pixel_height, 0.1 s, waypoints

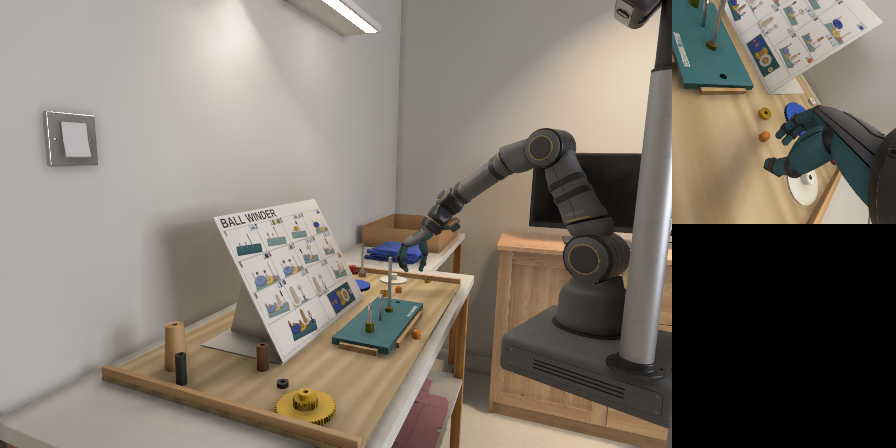R 224 312 1221, 0 100 -6, -100 0 -7, 30, tips 13 18 105, 20 60 105, 6 60 105. Base. Camera 391, 0 15 99, 100 -1 0

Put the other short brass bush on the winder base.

R423269058502502499501t500501500i500499501m500500500
